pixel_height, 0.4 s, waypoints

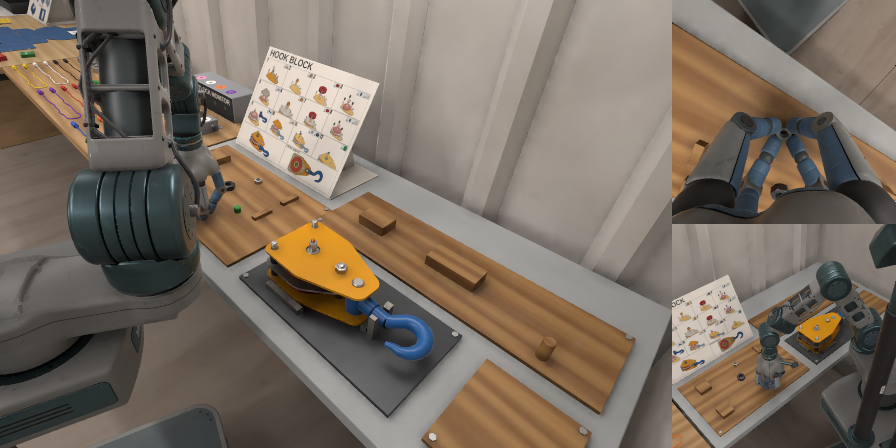R -283 521 729, -1 100 0, -53 -1 85, 17, tips 0 -18 158, 18 0 158, 0 18 158, -18 0 158. Base. Camera 540, 3 60 80, 100 -5 0

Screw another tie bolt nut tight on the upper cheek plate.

R200207026499498500483t500508495i488500493m500487493r512500493 B500500500
